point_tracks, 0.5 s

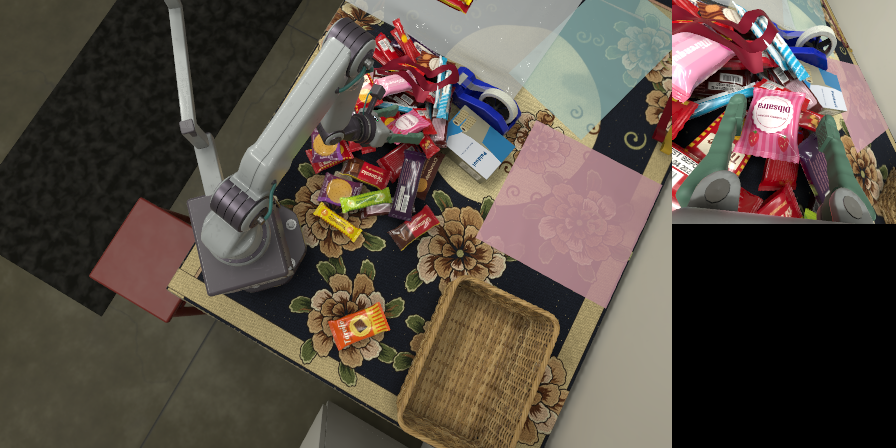R 164 -238 954, 80 -20 56, 49 75 -44, 88. Camera 1007, 0 -14 -99
0: (365.1, 126.9, 0.887)
1: (390.9, 109.3, 0.978)
2: (416.4, 138.3, 0.931)

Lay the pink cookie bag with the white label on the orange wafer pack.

0: (364.4, 131.6, 0.916)
1: (389.6, 114.3, 1.007)
2: (414.3, 142.6, 0.959)
